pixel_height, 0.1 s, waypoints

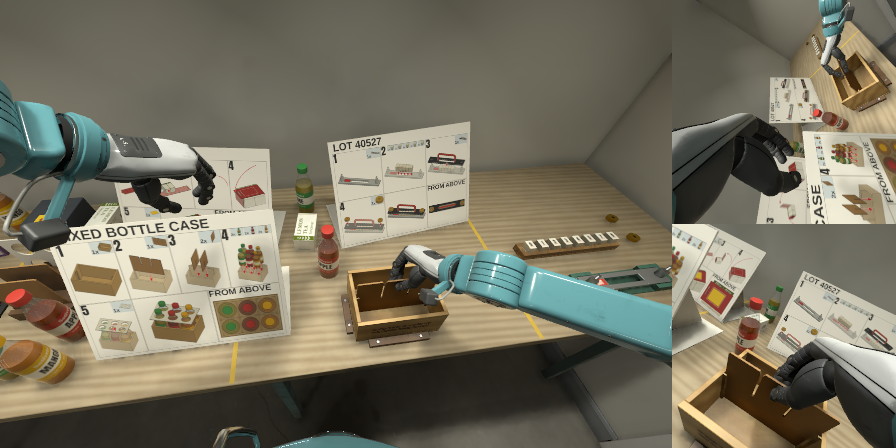R 134 520 305, -32 95 -1, -17 -5 98, 1, tips 15 38 125, 24 55 126, 7 54 126. L -222 280 303, -16 94 29, -78 6 -62, 22, tips 15 -28 124, 24 -65 125, 7 -65 126. Base. Head 0 48. Camera 649, 0 74 67, 100 0 0

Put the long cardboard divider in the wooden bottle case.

R399278144499501500512t500493500i500507500m500508500 L133204353499478500489t500492498i500506499m500507498 B500500500 E495501
